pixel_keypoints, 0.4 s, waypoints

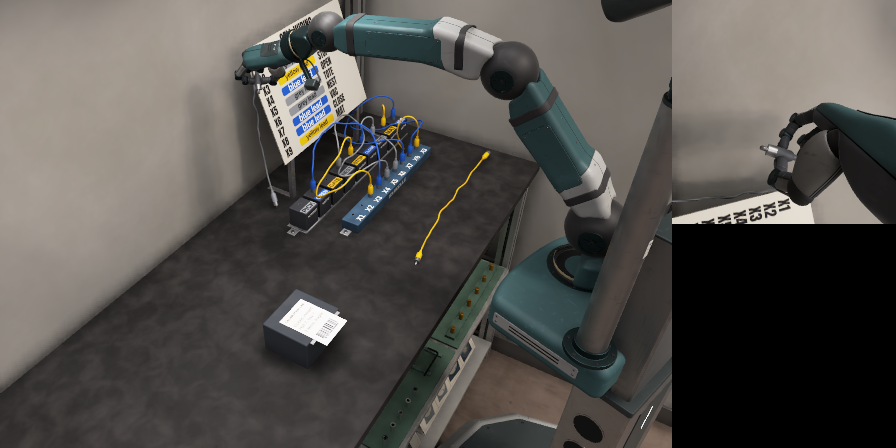R -174 -313 1371, -22 30 93, -97 -17 -18, 2, tips 18 34 106, 24 56 108, 7 45 62. Base. Camera 1027, 0 -77 -63

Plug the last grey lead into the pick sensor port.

R427241501424287500418285501t502507497i497492496m500500500 B500500499
